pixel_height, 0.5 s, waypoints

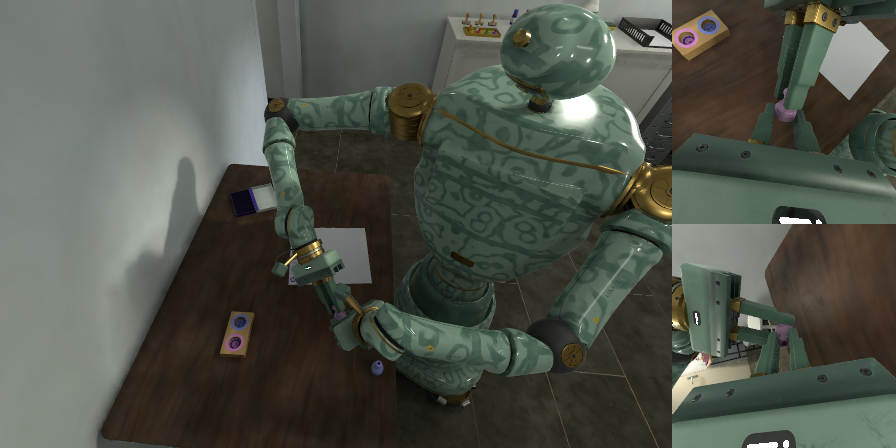R 18 690 387, 45 62 -65, -70 69 18, 14. L 33 708 367, -35 79 50, 82 0 57, 26. Base. Camera 816, 2 73 68, 100 -3 0

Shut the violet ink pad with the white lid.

R335306127500500500526 L341318109501500501474 B500500500
